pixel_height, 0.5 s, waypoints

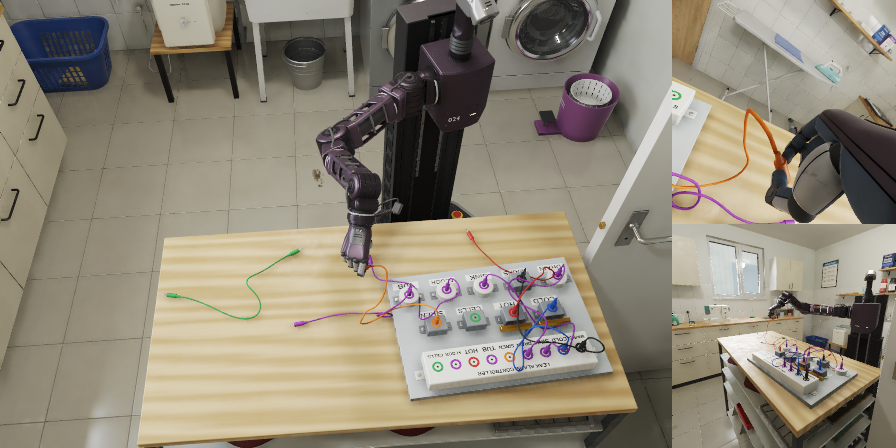R 33 1207 791, 5 99 -12, -26 -10 -96, 2, tips 15 28 91, 15 48 92, 6 38 52, -9 36 47, -18 35 43. Base. Camera 1427, -2 79 61, 100 3 0

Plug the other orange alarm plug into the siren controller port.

R363270219500500500498t501508497i501492496m500500501r500500500l501499501 B587609500
